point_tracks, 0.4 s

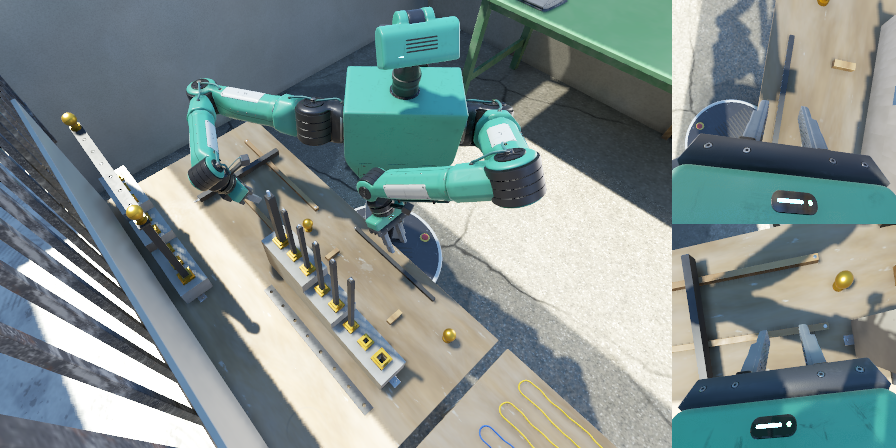R -261 -92 1228, 41 19 89, 66 62 -43, 40. L 177 57 1147, 37 78 51, -75 57 -33, 40. Base. Camera 1121, -3 -55 -84
0: (226.8, 182.7, 1.121)
1: (246.5, 188.2, 1.241)
2: (257.2, 199.3, 1.215)
10: (383.1, 209.9, 1.086)
11: (388.5, 248.7, 1.137)
12: (402.8, 236.7, 1.157)
base: (0.000, 0.000, 0.000)

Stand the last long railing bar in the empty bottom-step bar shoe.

0: (219.0, 163.4, 1.204)
1: (238.1, 170.2, 1.324)
2: (248.1, 180.3, 1.298)
10: (381.9, 220.6, 1.132)
11: (386.5, 257.4, 1.183)
12: (400.4, 245.9, 1.203)
